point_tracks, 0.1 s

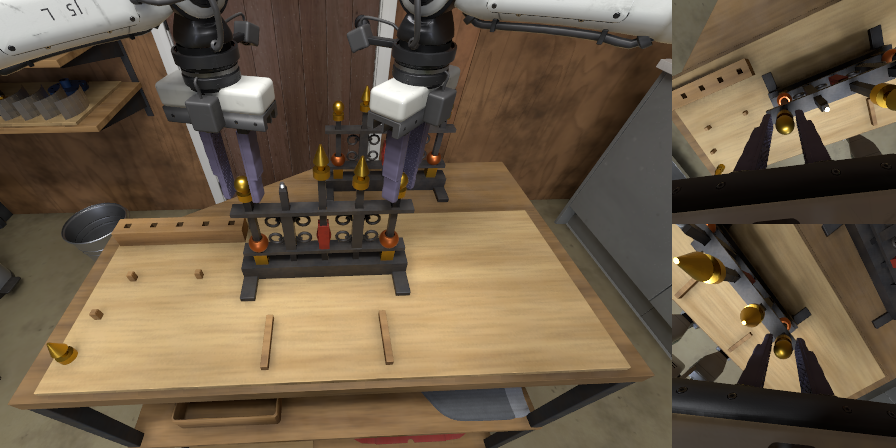R 99 -60 487, 0 70 72, 68 -53 51, 35. L -143 -52 480, 0 70 71, 98 14 -14, 35. Base. Head -3 46. Camera 532, 0 -70 -72
0: (411.2, 112.2, 0.401)
1: (387.6, 193.3, 0.474)
2: (407.8, 177.1, 0.501)
10: (222.7, 115.9, 0.394)
11: (259.3, 191.8, 0.476)
12: (225.7, 187.2, 0.483)
base: (0.000, 0.000, 0.000)
head: (-0.053, 0.801)

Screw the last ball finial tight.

0: (411.4, 112.6, 0.400)
1: (396.0, 196.5, 0.468)
2: (400.0, 175.1, 0.505)
10: (223.1, 115.9, 0.394)
11: (261.0, 186.3, 0.485)
12: (224.6, 192.7, 0.474)
head: (-0.050, 0.801)
